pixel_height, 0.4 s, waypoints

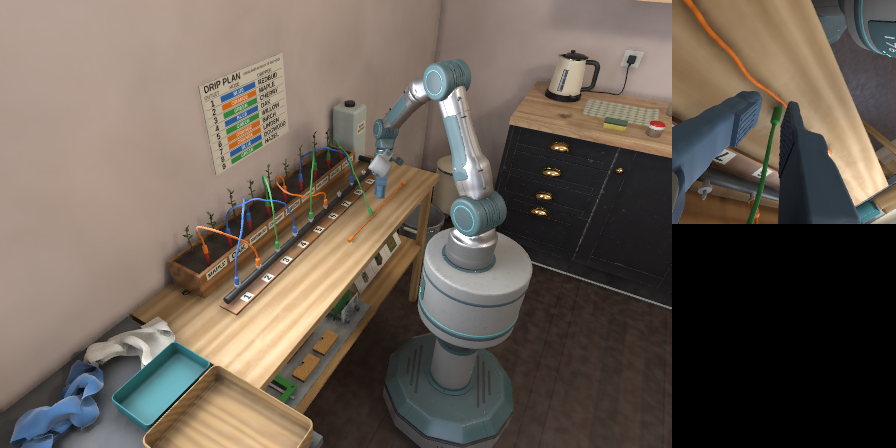R 163 926 1429, -6 94 -35, 8 -34 -94, 24. Base. Camera 1001, -1 60 80, 100 1 0

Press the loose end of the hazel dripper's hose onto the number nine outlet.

R377206036498507494500
